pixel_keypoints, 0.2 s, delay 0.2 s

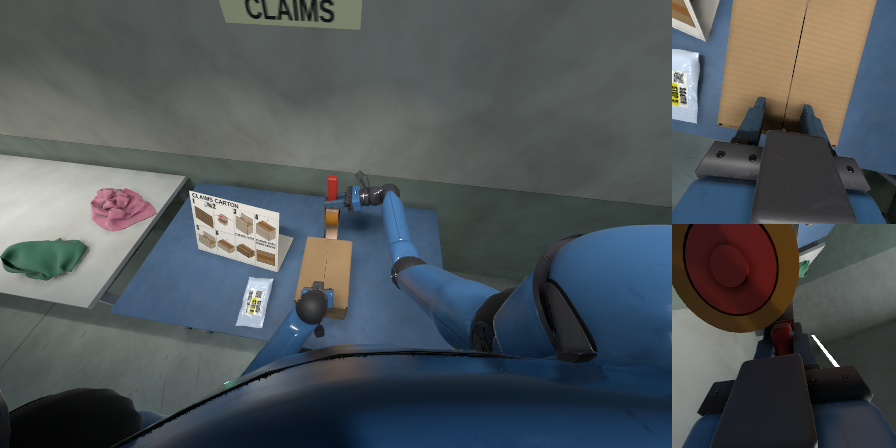R -27 -85 850, -97 9 24, -10 71 -70, 26. L -52 234 772, 3 12 99, 100 6 -4, 52. Base. Head -12 56. Camera 980, 0 -56 -83

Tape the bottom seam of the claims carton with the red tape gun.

R523461509493466497492470518 L480610515495602512472599513 B500500500
